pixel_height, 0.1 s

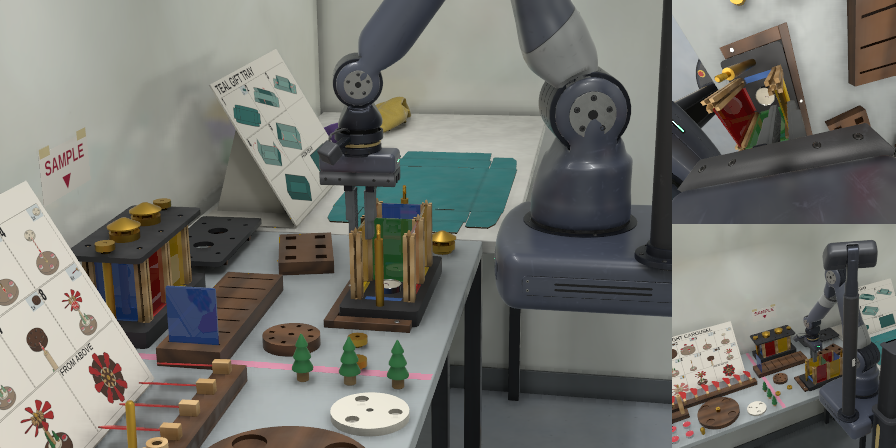R 22 504 1577, 0 100 0, -97 0 23, 13. Base. Camera 620, -1 30 95, 100 3 0

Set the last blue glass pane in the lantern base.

R360215138500500500500 B500500500
